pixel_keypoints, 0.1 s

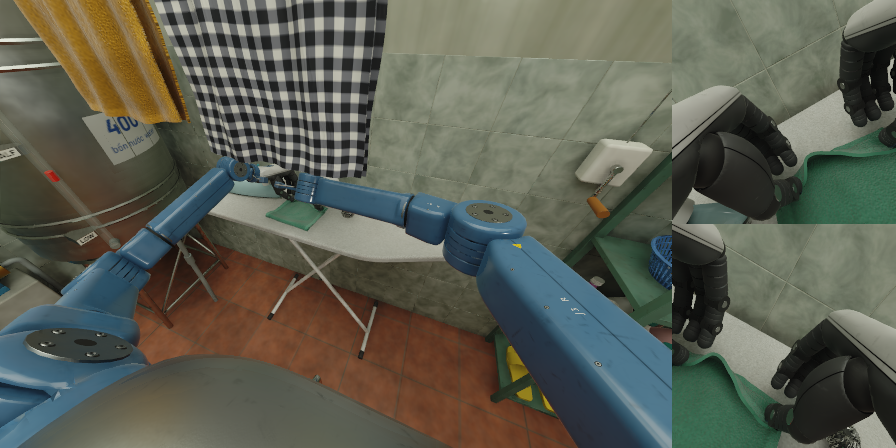R -59 -87 932, -3 50 87, 36 -80 47, 19, tips 21 46 177, 30 86 178, 6 86 178, -18 87 173, -39 89 155. L -182 -125 974, 33 61 72, -47 77 -43, 14, tips 22 -49 176, 30 -84 177, 5 -84 178, -18 -80 172, -39 -83 155. Camera 1464, 0 -76 -66

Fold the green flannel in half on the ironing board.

R486436509485470508489456512t500500499i500500500m500500500r500499500l500500500 L444420509457457508462445512t499502501i500498501m500498500r500493500l500493500
